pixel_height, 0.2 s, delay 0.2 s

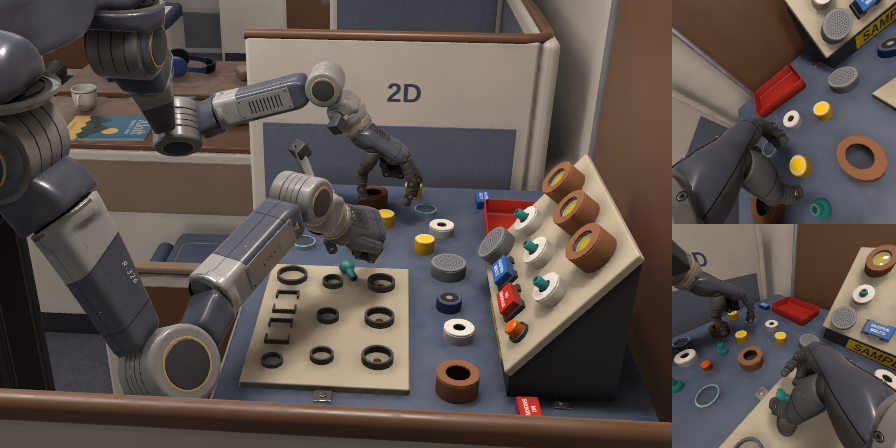R 22 631 1158, -18 82 55, 95 0 31, 21, tips 15 21 124, 15 72 125, 6 43 74, -10 40 66, -21 39 60. L 94 640 1365, 0 100 0, -100 0 7, 65, tips 15 -7 125, 24 -86 125, 6 -87 125, -10 -40 66, -21 -39 60. Base. Camera 699, 0 46 89, 100 0 0

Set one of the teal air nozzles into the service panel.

R348255048503490501489t500505499i500495499m500500499r500500499l500500499 L385195059500500500499t500500500i500499500m500500500r500500500l500500500 B500500500
